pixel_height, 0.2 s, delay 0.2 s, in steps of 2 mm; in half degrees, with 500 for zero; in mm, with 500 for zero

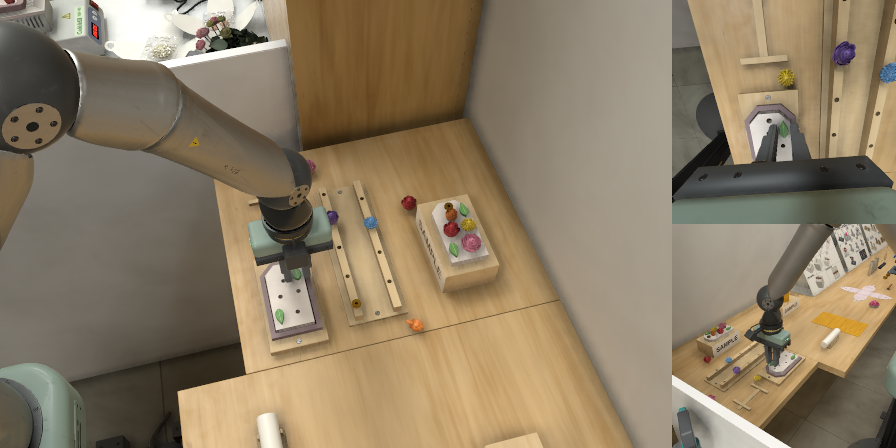R -90 844 504, 0 100 0, 97 0 24, 17. Camera 1684, -3 82 57, 100 4 0

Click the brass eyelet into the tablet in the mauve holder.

R297266428500499500505
